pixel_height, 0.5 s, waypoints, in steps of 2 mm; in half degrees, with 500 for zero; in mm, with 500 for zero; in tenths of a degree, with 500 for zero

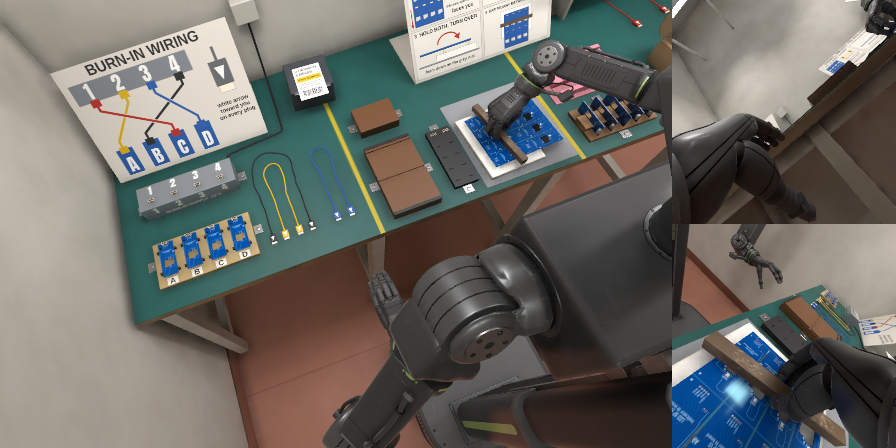R 333 900 643, 1 100 -6, -88 -2 -48, 11, tips 10 27 104, 18 50 105, 3 50 105, -9 36 47, -18 35 42. L 34 993 271, -27 58 77, 20 82 -54, 79, tips 13 6 104, 18 -85 105, 4 -85 105, -10 -86 102, -23 -84 88. Base. Camera 1738, -8 91 41, 100 9 0

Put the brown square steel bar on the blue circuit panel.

R500133419500500500489t507536479i500489496m501481490r500500500l500500500 L386289372500500500499t500500501i500500500m500500500l500499499 B500500500
